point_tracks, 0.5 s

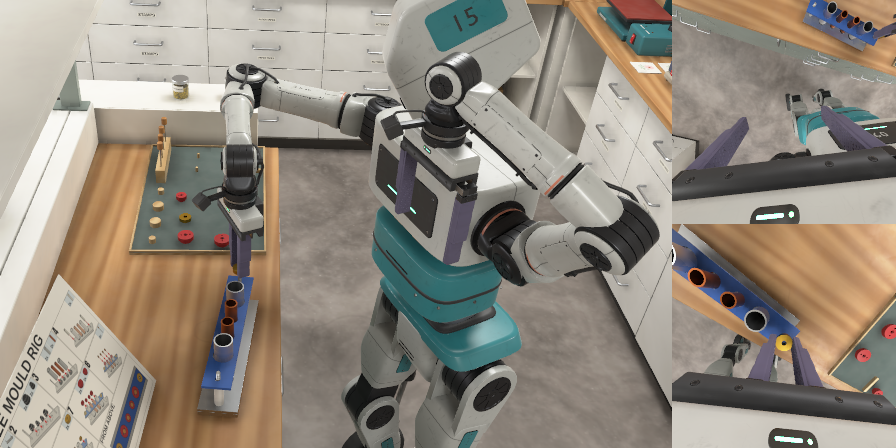R -200 87 1600, -7 80 60, -46 -56 69, 27. L 141 9 1201, -7 80 60, -47 -56 69, 128. Base. Camera 1169, 7 -80 -60
0: (238.9, 218.7, 1.528)
1: (243.3, 271.6, 1.584)
2: (234.8, 258.1, 1.617)
10: (437.0, 163.7, 1.129)
11: (400.5, 203.0, 1.252)
12: (452.6, 256.3, 1.150)
base: (0.000, 0.000, 0.000)

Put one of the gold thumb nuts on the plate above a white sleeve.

0: (238.7, 223.5, 1.537)
1: (240.7, 272.1, 1.602)
2: (237.1, 266.3, 1.616)
10: (437.0, 163.8, 1.129)
11: (400.6, 203.2, 1.252)
12: (452.7, 256.4, 1.150)
